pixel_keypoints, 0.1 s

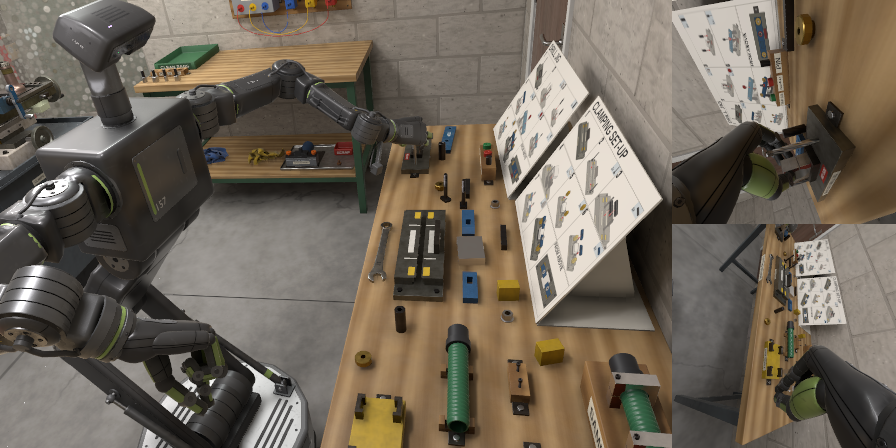R -157 212 633, 37 90 23, 69 -43 59, 0, tips 14 37 124, 18 48 125, 6 44 68, -10 41 60, -22 40 55. L 226 -235 1487, 24 -5 97, -97 1 24, 14, tips 15 -33 124, 23 -62 125, 6 -62 125, -10 -43 56, -22 -42 50. Base. Camera 703, -12 -83 -54

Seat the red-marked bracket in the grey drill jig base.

R326632500363768500377752500t501504499i500501500m500500500r500500500l501500501 L574371502575377501582378503t502481494i498511496m500509496r500500500l500500500
